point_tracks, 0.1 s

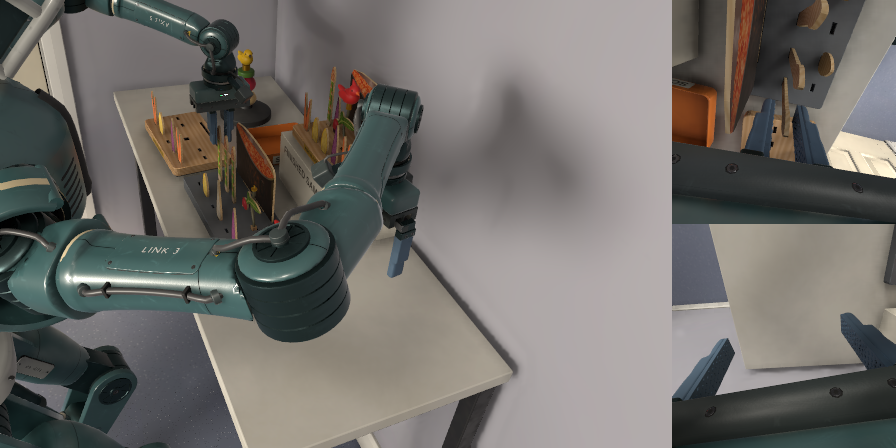R 48 27 855, -10 78 62, -56 -56 61, 110. L -241 -183 1245, -11 78 61, -88 22 -43, 20. Base. Camera 783, 10 -78 -62
0: (380.8, 172.1, 0.781)
1: (396.7, 269.0, 0.815)
2: (342.8, 216.8, 0.895)
10: (218.9, 82.2, 1.171)
11: (210.4, 136.8, 1.237)
12: (228.8, 133.9, 1.254)
base: (0.000, 0.000, 0.000)

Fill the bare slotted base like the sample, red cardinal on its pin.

0: (380.8, 172.0, 0.781)
1: (396.8, 269.0, 0.815)
2: (342.8, 216.8, 0.895)
10: (219.0, 82.2, 1.171)
11: (214.9, 136.2, 1.241)
12: (224.6, 134.6, 1.250)
